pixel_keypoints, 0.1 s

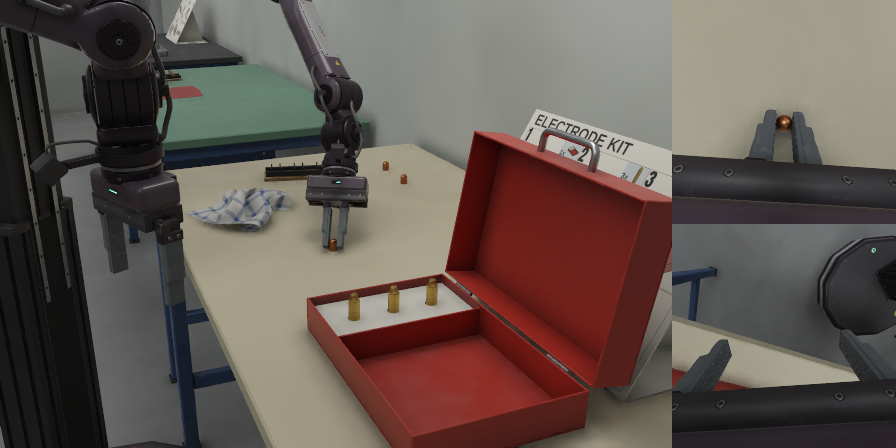R -216 59 814, 1 93 35, -70 -24 67, 110. L -5 32 1319, -8 96 -26, -99 -4 15, 15. Base. Camera 1333, -1 -94 -35

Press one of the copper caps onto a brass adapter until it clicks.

R297425500 L503416493492508492503509494 B500500500
